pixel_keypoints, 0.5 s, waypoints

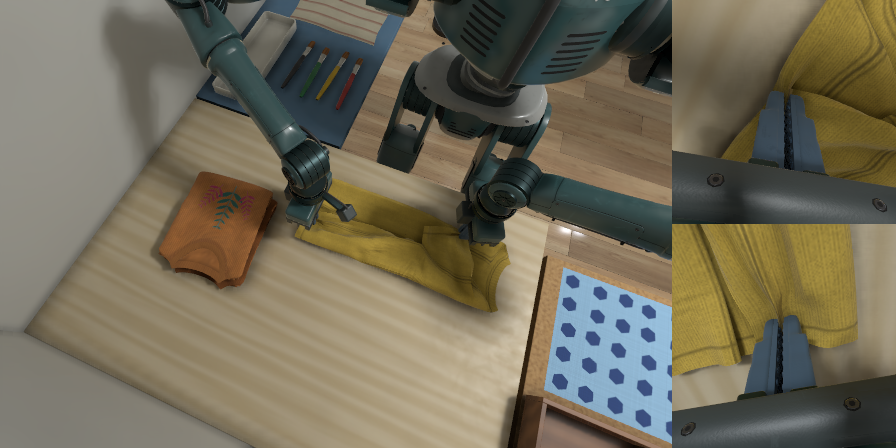R -51 -15 725, -2 38 93, -39 85 -35, 2. L 270 17 707, 0 38 93, -7 92 -38, 3. Base. Camera 684, 1 -38 -93

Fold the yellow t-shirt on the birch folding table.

R471442478476478481471494476 L657467455631515460631503458 B500500500
